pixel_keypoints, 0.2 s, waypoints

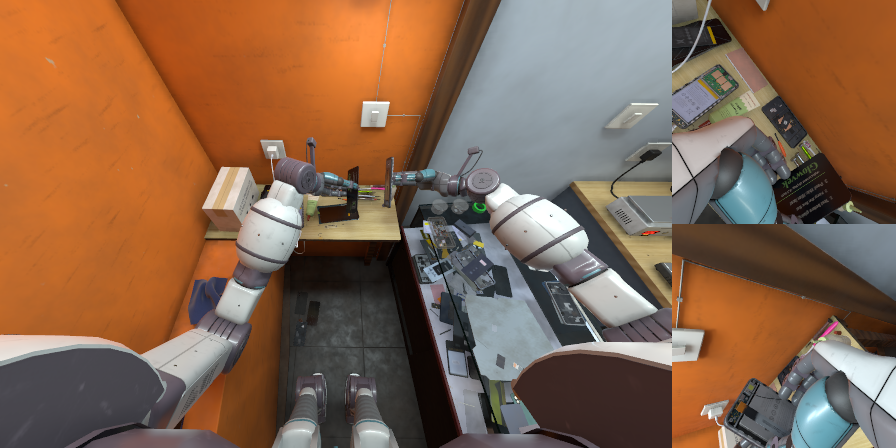R 198 -153 749, -100 -1 0, 0 -20 98, 52, tips 21 25 153, 30 95 154, 6 98 155. L 39 -127 788, 89 8 46, 46 -2 -89, 50, tips 22 -21 153, 30 -89 154, 6 -94 155. Camera 1525, 0 -55 -83

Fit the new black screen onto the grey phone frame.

R593431499560430509556430490t503523495i500489498m500488497 L483435506519439491513442479t500495499i500501500m500503499
